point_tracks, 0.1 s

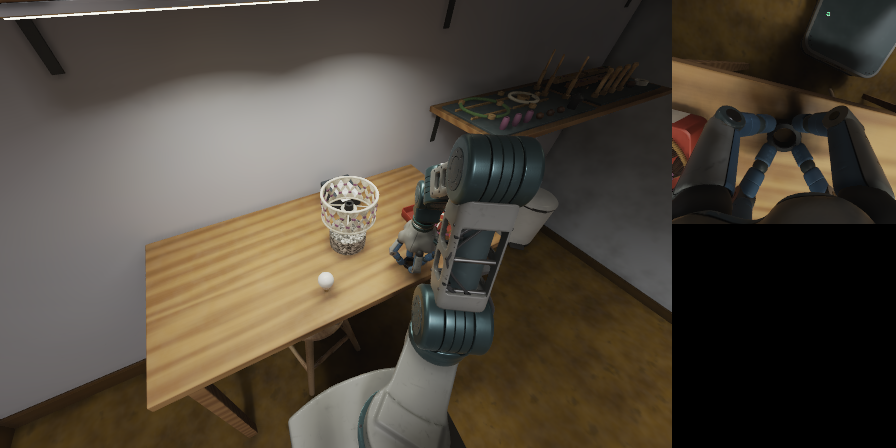R 231 115 848, 0 71 71, -100 -6 6, 35, tips 0 -27 156, 27 0 156, 0 28 156, -27 0 156. Base. Head -18 45. Camera 698, 0 -71 -71
0: (418.3, 233.9, 0.763)
1: (419.0, 260.9, 0.846)
2: (400.9, 259.7, 0.849)
3: (0.000, -0.027, 0.156)
4: (0.027, 0.000, 0.156)
5: (0.000, 0.028, 0.156)
6: (-0.027, 0.000, 0.156)
base: (0.000, 0.000, 0.000)
head: (-0.313, 0.785)

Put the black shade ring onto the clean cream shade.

0: (420.1, 228.2, 0.747)
1: (418.1, 255.9, 0.831)
2: (404.7, 255.3, 0.833)
3: (0.000, -0.007, 0.145)
4: (-0.004, 0.000, 0.138)
5: (0.000, -0.005, 0.138)
6: (0.004, 0.000, 0.138)
